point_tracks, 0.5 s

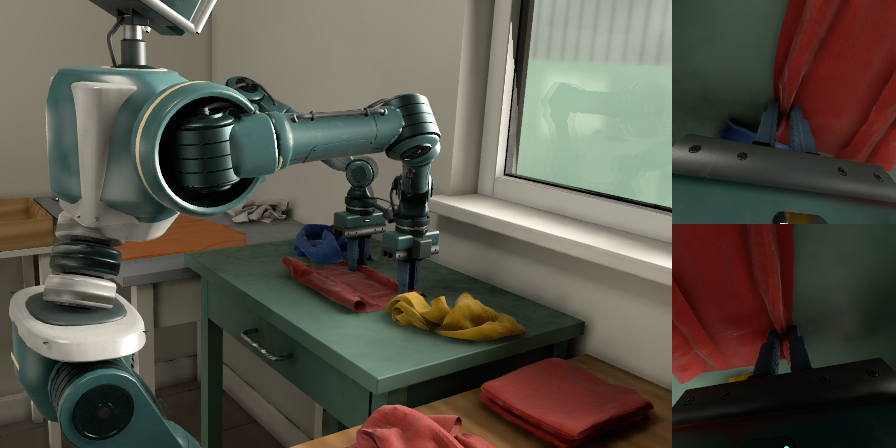R 143 131 1414, -4 97 25, 82 -11 56, 13. L 48 90 1562, -4 97 25, -82 11 -56, 16. Base. Camera 1291, 4 -97 -24
0: (410.4, 230.6, 1.385)
1: (400.0, 290.1, 1.405)
2: (412.9, 287.4, 1.423)
10: (359.3, 211.1, 1.533)
11: (349.9, 265.2, 1.552)
12: (363.2, 262.9, 1.573)
base: (0.000, 0.000, 0.000)

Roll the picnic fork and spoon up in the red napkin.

0: (408.4, 232.0, 1.382)
1: (399.2, 291.3, 1.403)
2: (409.2, 289.3, 1.418)
10: (356.8, 212.1, 1.531)
11: (349.7, 266.0, 1.553)
12: (358.6, 264.4, 1.567)
